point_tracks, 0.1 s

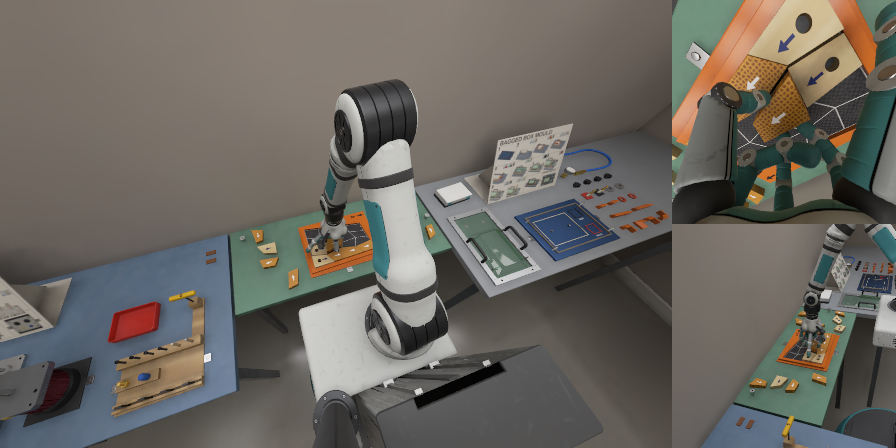R -8 69 931, 1 55 83, -16 -82 55, 41, tips 0 -37 147, 111 -36 130, 15 20 147, -14 19 147, 20 7 93. Base. Camera 867, 0 -56 -83
0: (332.7, 223.6, 0.832)
1: (334.2, 245.9, 0.915)
2: (332.0, 233.3, 0.948)
3: (0.000, -0.037, 0.147)
4: (0.111, -0.036, 0.130)
5: (0.015, 0.020, 0.147)
6: (-0.014, 0.019, 0.147)
7: (0.020, 0.007, 0.093)
base: (0.000, 0.000, 0.000)

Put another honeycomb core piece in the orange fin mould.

0: (332.8, 224.1, 0.839)
1: (334.2, 244.7, 0.926)
2: (332.3, 235.2, 0.951)
3: (0.000, -0.031, 0.145)
4: (0.111, -0.037, 0.129)
5: (0.014, 0.016, 0.146)
6: (-0.013, 0.015, 0.146)
